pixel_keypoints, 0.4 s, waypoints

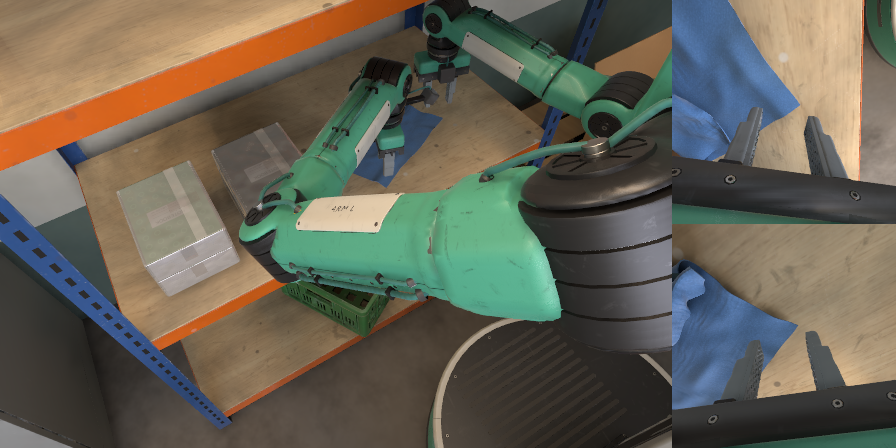R 237 -290 1115, 9 59 80, 98 -19 3, 41. L 104 -131 1008, 8 57 82, 17 80 -58, 40. Camera 1412, -7 -58 -81

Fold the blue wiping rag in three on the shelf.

R605254511589324510613317510 L547352513550430512544399511
